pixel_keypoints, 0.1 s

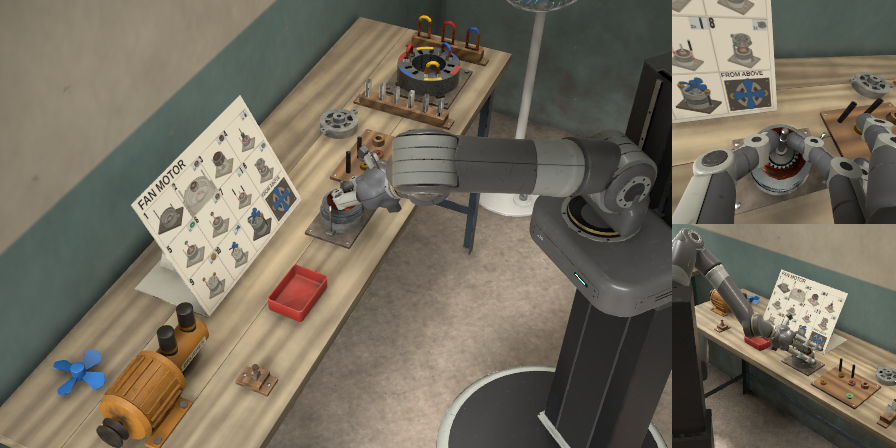R 20 -79 2057, -60 3 80, 66 -55 51, 7, tips 0 -17 176, 30 95 176, 0 13 178, -30 104 173. Base. Camera 1442, -1 -73 -68

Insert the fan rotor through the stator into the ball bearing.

R541442499502452498512440500t500493499i500507497m500508499r500506496 B500500500
